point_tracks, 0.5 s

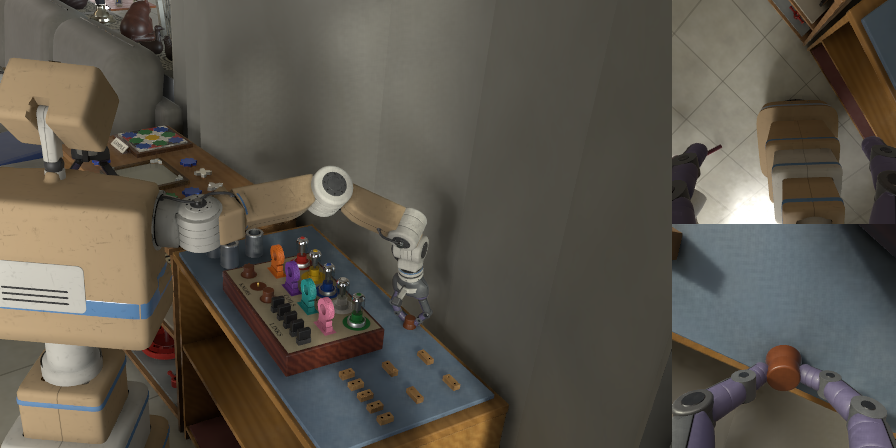R 185 236 1845, 6 78 62, -85 -29 44, 21, tips 0 -19 146, 0 18 147. L -610 -75 1865, -6 89 46, 100 8 -2, 126, tips 0 75 146, 0 -74 147. Base. Camera 1079, 6 -89 -46
0: (409.5, 282.1, 1.770)
1: (416.5, 320.1, 1.836)
2: (401.9, 314.5, 1.854)
3: (0.000, -0.019, 0.146)
4: (0.000, 0.018, 0.147)
10: (89.2, 148.9, 1.810)
11: (122.1, 195.6, 1.863)
12: (64.8, 191.0, 1.866)
13: (0.000, 0.075, 0.146)
14: (0.000, -0.074, 0.147)
base: (0.000, 0.000, 0.000)

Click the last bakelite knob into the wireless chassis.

0: (411.6, 260.8, 1.742)
1: (414.7, 298.4, 1.813)
2: (405.1, 295.6, 1.822)
3: (0.000, 0.010, 0.130)
4: (0.000, -0.025, 0.120)
10: (89.2, 148.9, 1.810)
11: (122.1, 195.5, 1.863)
12: (64.8, 191.0, 1.866)
